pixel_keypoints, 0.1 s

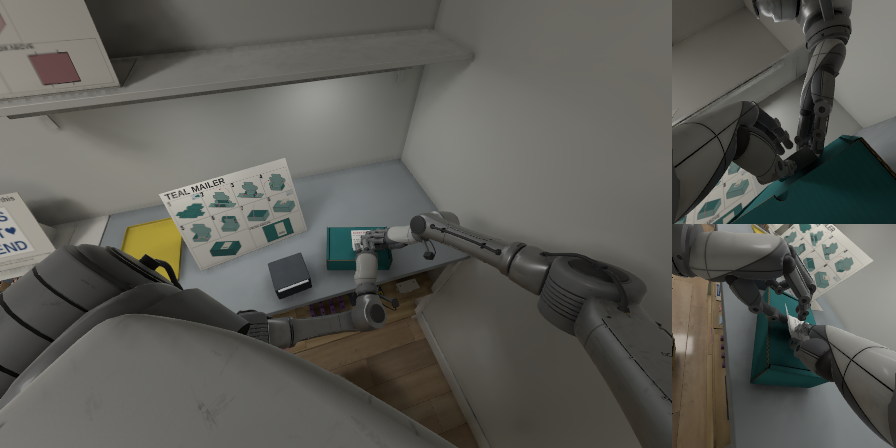R 200 107 877, 3 62 79, -91 -31 28, 39, tips 30 105 101, 28 153 106, 5 167 108, -19 157 105. L 100 81 838, -6 -37 93, -1 93 37, 17, tips 16 -33 135, 25 -66 135, 7 -66 135, -11 -44 71. Base. Head 28 52. Camera 818, 0 -62 -79

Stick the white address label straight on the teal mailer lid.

R559516510562548507550543505t500500500i501496504m497482517r500500500 L535564492528540490528531497t501496499i500500500m500499500r500500499 B500500500 E500500
